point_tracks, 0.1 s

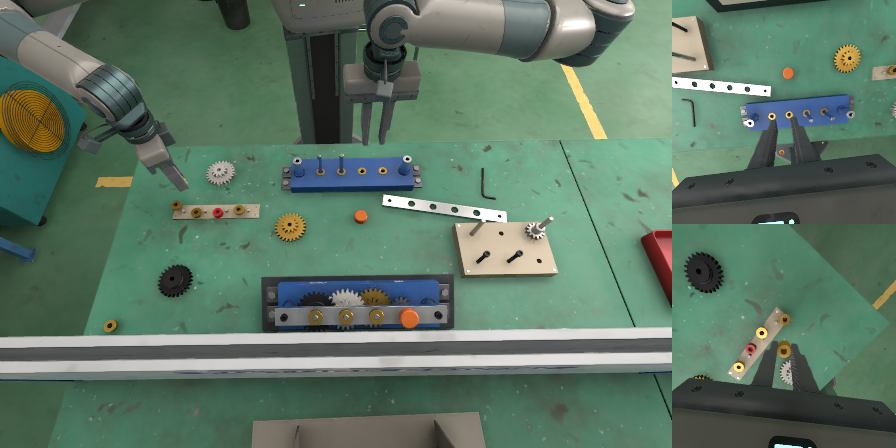R -372 -104 774, 1 44 90, -51 -77 39, 23. L 81 -186 697, 1 45 90, -100 7 -2, 25. Base. Camera 736, -1 -44 -90
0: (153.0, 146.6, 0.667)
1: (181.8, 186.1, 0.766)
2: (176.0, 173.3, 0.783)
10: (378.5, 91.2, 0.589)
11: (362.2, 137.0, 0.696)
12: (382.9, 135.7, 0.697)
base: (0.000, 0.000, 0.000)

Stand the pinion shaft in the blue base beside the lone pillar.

0: (179.1, 138.8, 0.661)
1: (203.4, 176.0, 0.765)
2: (200.4, 170.0, 0.773)
10: (416.4, 102.2, 0.579)
11: (394.0, 147.3, 0.686)
12: (414.8, 145.4, 0.687)
